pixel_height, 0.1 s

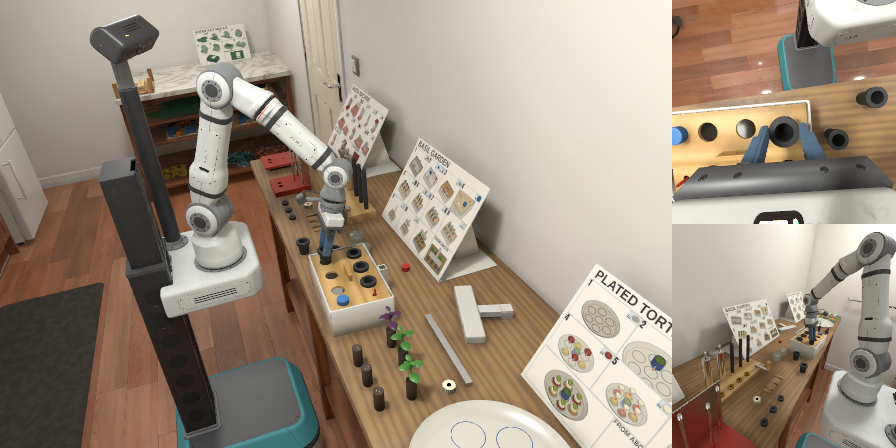R -107 791 1202, -25 97 -7, -24 0 97, 42. Base. Camera 920, -5 51 86, 100 10 0

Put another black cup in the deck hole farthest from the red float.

R324248123500500500491 B500500500
